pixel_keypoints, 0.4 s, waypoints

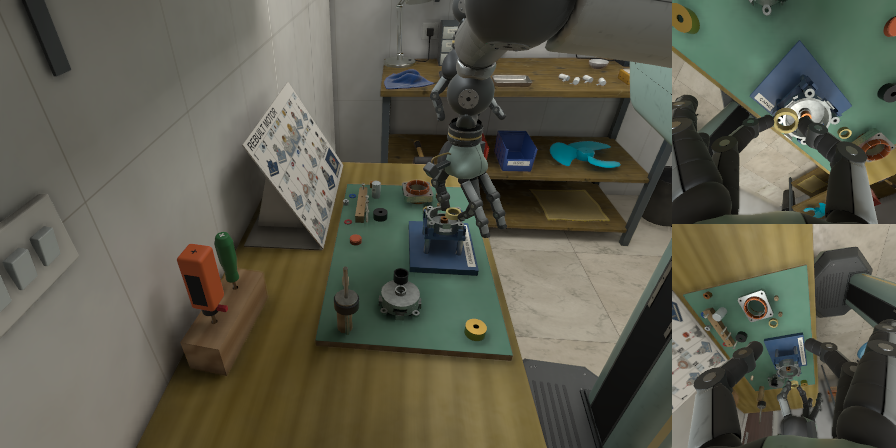R 288 -260 1004, -1 90 43, 97 12 -22, 48, tips 0 -34 145, 23 100 132, 0 32 146, -23 100 132. L 238 -30 842, 5 83 56, -55 -45 71, 26, tips 0 25 145, 23 -95 135, 0 -19 147, -23 -94 135. Base. Camera 1459, -4 -82 -58

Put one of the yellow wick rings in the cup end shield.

R625256499603335500635338499t500500500i500504496m500501500r500504496 L616395549604469539615479553t500498499i500500500m500503499r500500500 B500500500
